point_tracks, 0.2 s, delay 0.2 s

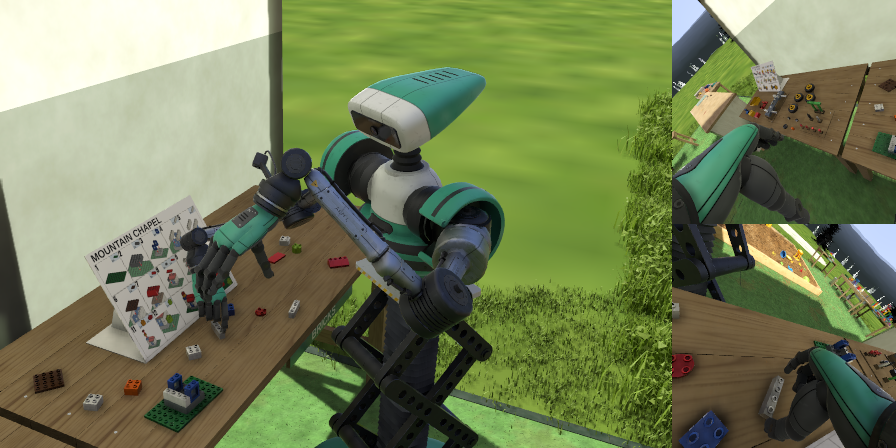R -312 254 1721, -3 90 43, 51 38 -77, 47, tips 14 4 124, 15 89 124, 6 43 74, -10 40 66, -21 39 60. L -167 93 1092, -3 90 43, 86 -19 47, 96, tips 15 12 123, 21 -106 124, 4 -106 125, -13 -107 122, -28 -104 102. Base. Camera 1798, 3 -90 -43
0: (214.1, 280.0, 1.670)
1: (211.8, 313.3, 1.747)
2: (221.1, 325.9, 1.695)
3: (0.014, 0.004, 0.124)
4: (0.015, 0.089, 0.124)
5: (0.006, 0.043, 0.074)
6: (-0.010, 0.040, 0.066)
7: (-0.021, 0.039, 0.060)
10: (232.6, 213.7, 1.040)
11: (266.9, 271.0, 1.119)
12: (202.0, 287.3, 1.065)
13: (0.015, 0.012, 0.123)
14: (0.021, -0.106, 0.124)
15: (0.004, -0.106, 0.125)
16: (-0.013, -0.107, 0.122)
17: (-0.028, -0.104, 0.102)
base: (0.000, 0.000, 0.000)

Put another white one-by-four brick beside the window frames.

0: (214.3, 287.6, 1.679)
1: (212.2, 320.0, 1.757)
2: (221.5, 333.1, 1.705)
3: (0.015, 0.004, 0.123)
4: (0.015, 0.088, 0.122)
6: (-0.010, 0.041, 0.066)
7: (-0.021, 0.039, 0.059)
10: (232.6, 213.9, 1.040)
11: (266.9, 271.2, 1.119)
12: (201.9, 287.5, 1.065)
